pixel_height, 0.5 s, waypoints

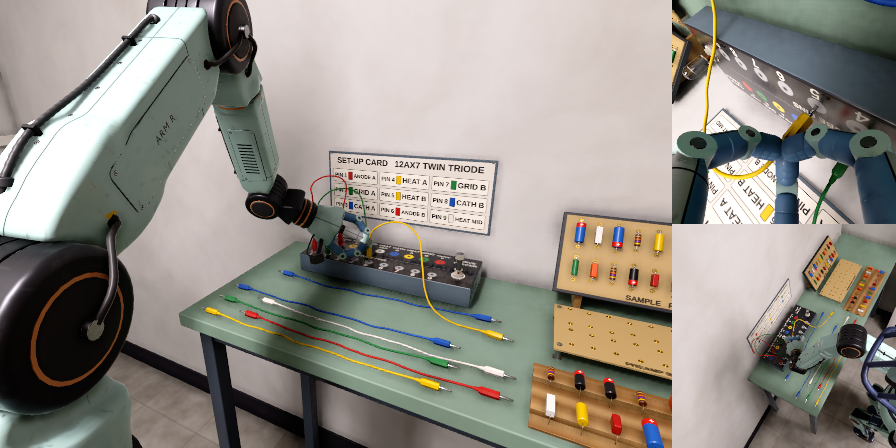R 66 335 789, 84 52 16, -35 28 90, 0, tips 0 -9 133, 7 2 131, -5 6 135. Base. Camera 428, -1 34 94, 100 3 0

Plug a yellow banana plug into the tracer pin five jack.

R368244091486493527508t500515488i484493486m521485478
